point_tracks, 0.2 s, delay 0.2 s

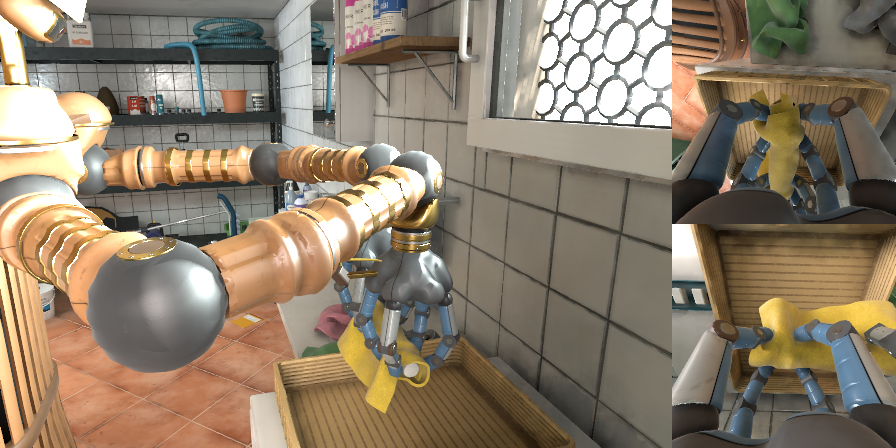R 108 209 764, -2 97 24, 49 -20 85, 51, tips 0 -35 178, 35 -2 178, -3 35 178, -34 2 178. L 71 175 908, -2 97 24, 47 -21 86, 50, tips 0 34 178, 32 -2 178, 1 -36 179, -34 2 178. Base. Camera 611, -1 -97 -25
0: (407.3, 283.9, 0.735)
1: (394.9, 365.3, 0.734)
2: (411.3, 345.9, 0.794)
3: (0.000, -0.035, 0.178)
4: (0.035, -0.002, 0.178)
5: (-0.003, 0.035, 0.178)
6: (-0.034, 0.002, 0.178)
10: (375.4, 255.1, 0.879)
11: (380.1, 309.1, 0.939)
12: (365.0, 322.9, 0.878)
13: (0.000, 0.034, 0.178)
14: (0.032, -0.002, 0.178)
15: (0.001, -0.036, 0.179)
16: (-0.034, 0.002, 0.178)
base: (0.000, 0.000, 0.000)

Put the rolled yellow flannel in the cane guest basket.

0: (407.5, 284.3, 0.734)
1: (396.9, 363.7, 0.738)
2: (409.9, 348.3, 0.786)
3: (0.000, -0.031, 0.176)
4: (0.028, 0.000, 0.176)
5: (0.000, 0.028, 0.176)
6: (-0.028, 0.000, 0.176)
10: (375.4, 255.2, 0.878)
11: (378.6, 310.6, 0.931)
12: (366.6, 321.6, 0.883)
13: (0.000, 0.029, 0.176)
14: (0.025, 0.000, 0.175)
15: (0.000, -0.027, 0.176)
16: (-0.027, 0.000, 0.175)
base: (-0.002, -0.015, 0.000)
